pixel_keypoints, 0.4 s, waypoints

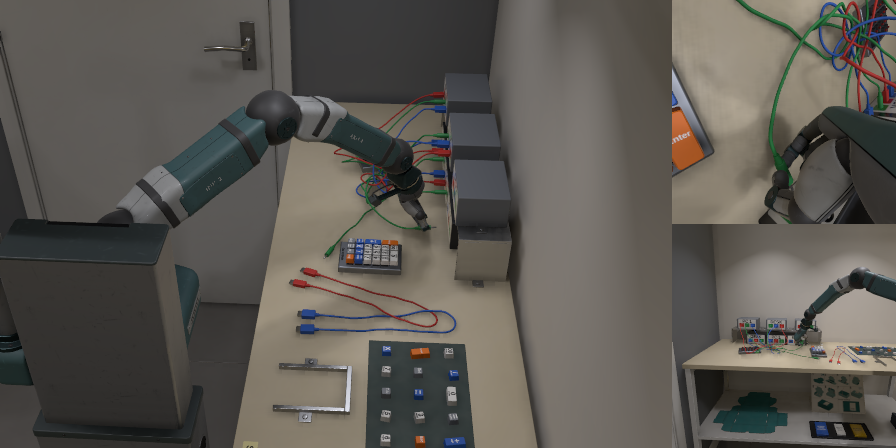R 207 16 1913, 49 85 21, -6 -21 98, 0, tips 18 35 106, 19 54 108, 6 45 63. Base. Camera 1184, 0 -80 -60

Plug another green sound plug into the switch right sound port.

R565442500591512498589508502t502505498i502493496m500500500
